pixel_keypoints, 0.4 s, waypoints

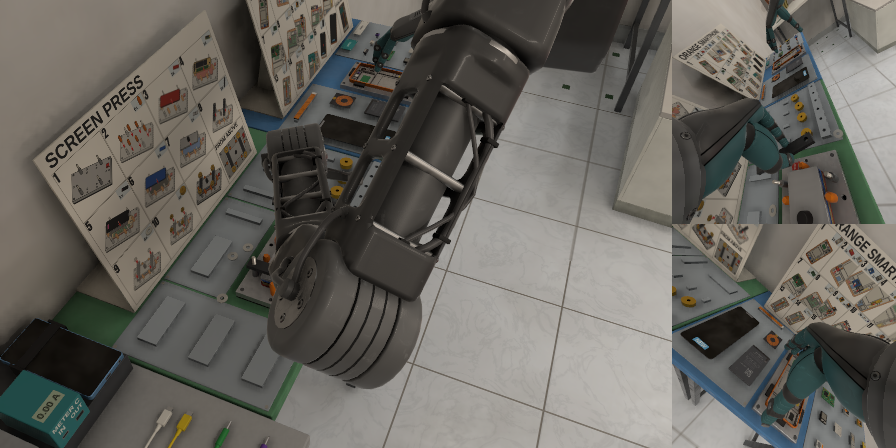R 147 -328 1278, -2 68 73, -98 -16 13, 96, tips 15 -12 123, 21 106 124, 4 106 125, -13 107 122. L -42 -40 1013, -7 66 75, -8 74 -66, 5, tips 15 -33 124, 16 -60 126, 7 -46 62, -10 -43 56. Base. Camera 801, 2 -68 -73

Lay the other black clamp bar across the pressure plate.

R574189500595273500541262500t500500500i500500500r500500500 L474408475469494480475481477t502483494i502516494m500500500r500500500 B500500500
